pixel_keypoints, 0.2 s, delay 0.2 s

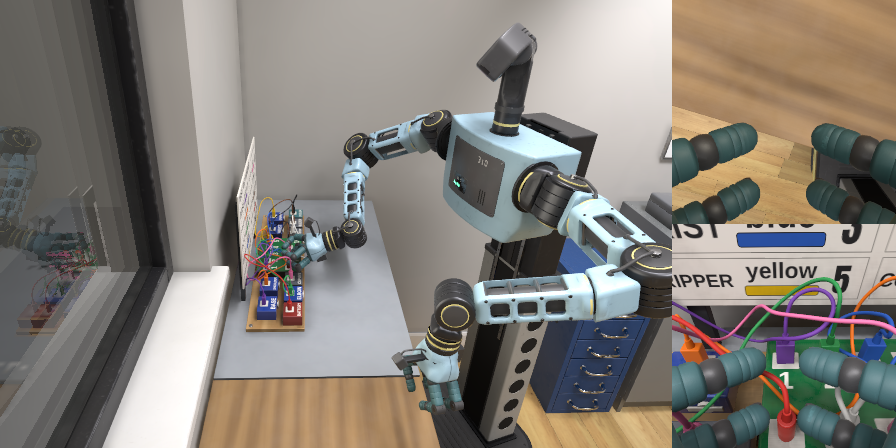R -158 94 1420, -95 30 10, -6 -49 87, 16, tips 19 -17 109, 19 16 109, -19 15 108, -19 -16 108. L 163 329 910, -15 89 44, -36 -46 81, 27, tips 19 22 109, 19 -21 109, -19 -22 109, -19 21 109. Base. Camera 854, 4 -88 -48

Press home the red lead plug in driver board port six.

R497522498458548493457534502t500494500i500514500m500508502r500493500 L602687501579746503594777498t500501500i500500500m500499500r500500500 B500500500
